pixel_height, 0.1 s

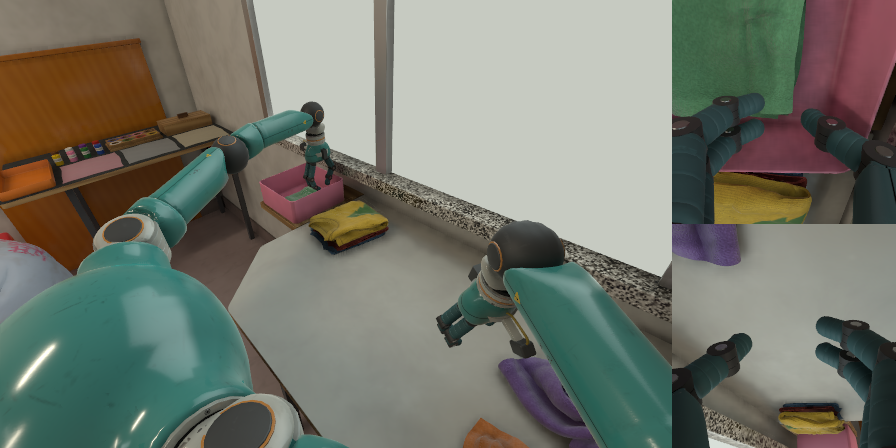R 189 470 367, 0 94 34, -96 10 -28, 50, tips 0 -34 145, 12 33 146, -12 33 146. L -88 521 1019, 2 100 1, 77 -3 64, 28, tips 0 22 145, 12 -23 146, -12 -23 147. Base. Camera 598, -4 56 83, 100 8 0

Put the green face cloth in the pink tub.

R471325128500500500499t500500500i500500500m500500500 L321185066500500499499t500501500i500502500m500502500
